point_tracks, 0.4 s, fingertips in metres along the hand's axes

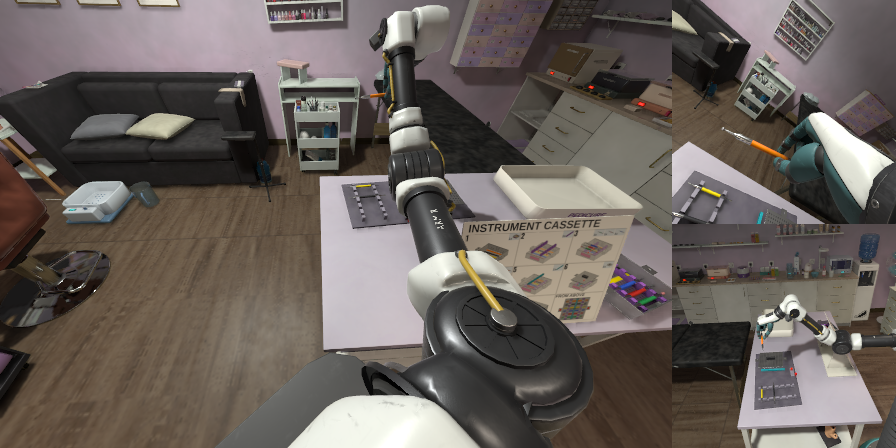R 156 -404 687, -5 47 88, -10 -88 46, 0, tips 16 37 124, 17 56 126, 7 45 63, -10 42 56, -22 42 51. Base. Head -40 45. Camera 624, 2 -69 -73
0: (397.6, 45.7, 0.581)
1: (386.7, 93.3, 0.682)
2: (385.3, 89.3, 0.691)
3 thumb: (0.016, 0.037, 0.124)
4 index: (0.017, 0.056, 0.126)
5 middle: (0.007, 0.045, 0.063)
6 ring: (-0.010, 0.042, 0.056)
7 little: (-0.022, 0.042, 0.051)
base: (0.000, 0.000, 0.000)
head: (-0.699, 0.787)

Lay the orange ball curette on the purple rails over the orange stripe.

0: (399.3, 45.9, 0.581)
1: (388.0, 93.5, 0.682)
2: (386.7, 89.5, 0.692)
3 thumb: (0.016, 0.044, 0.122)
4 index: (0.018, 0.047, 0.123)
6 ring: (-0.011, 0.042, 0.056)
base: (-0.029, -0.031, -0.082)
